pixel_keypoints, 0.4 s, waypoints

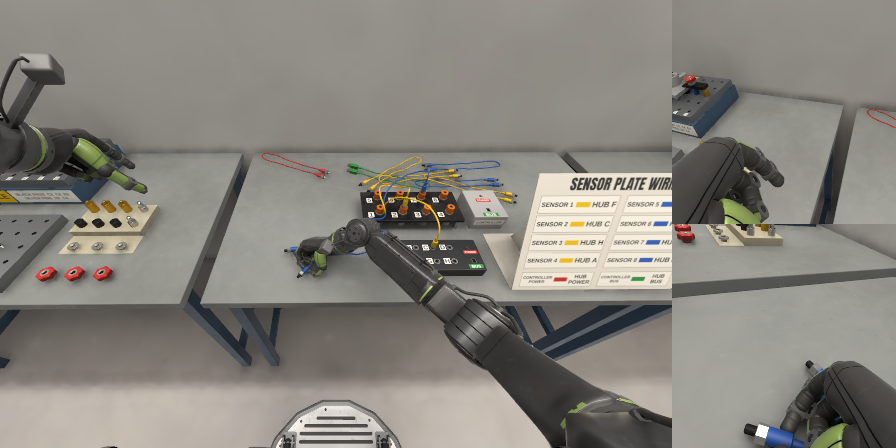R -85 133 717, -32 84 43, -73 -51 45, 2, tips 18 34 106, 18 57 108, 6 44 63, -10 41 57, -22 41 51. L -362 -88 457, 36 37 86, 64 57 -51, 48, tips 15 -4 124, 15 -90 125, 7 -44 75, -10 -40 66, -21 -39 59. Base. Head 0 48. Camera 619, 0 -67 -75

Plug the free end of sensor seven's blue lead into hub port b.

R490493468478551473475547468t501509496i502490496m500500500r500502499l501501500 L208356499301438503293413497t500500500m500500500r500500500l501500500 B500500500 E500500
